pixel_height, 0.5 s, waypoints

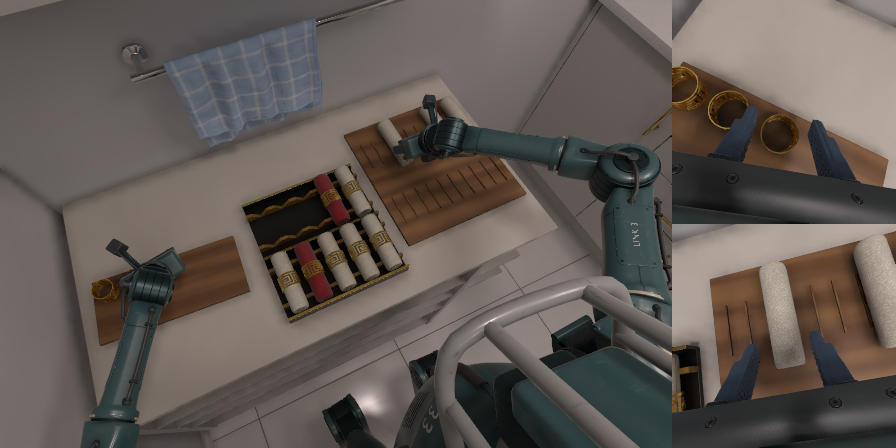R 186 815 627, -24 82 52, 91 0 42, 54. L -393 819 311, -38 76 52, 81 0 58, 55. Base. Camera 893, 0 90 44, 100 0 0

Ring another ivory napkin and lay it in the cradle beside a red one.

R406157033 L163269029 B500500500
